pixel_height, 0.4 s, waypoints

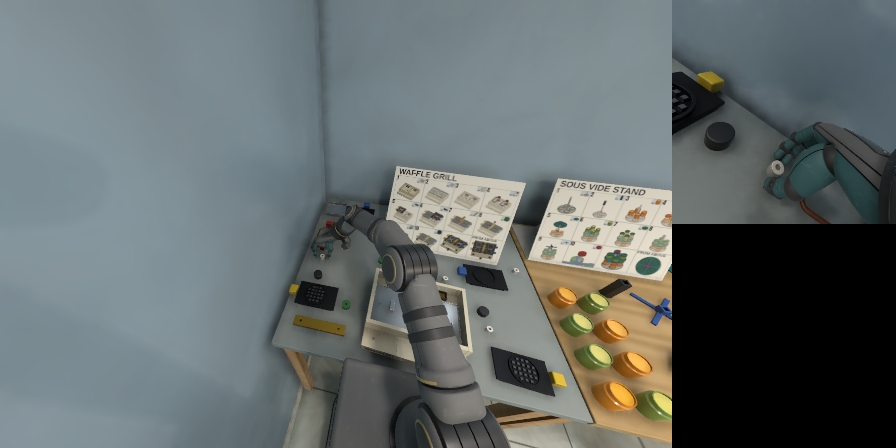R -50 680 506, -6 98 -20, -96 0 29, 25, tips 13 21 105, 20 57 106, 6 59 105. Base. Camera 694, 0 71 70, 100 0 0

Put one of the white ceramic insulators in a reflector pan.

R322255013500500500486t500506500i500491500m500493500 B500500500
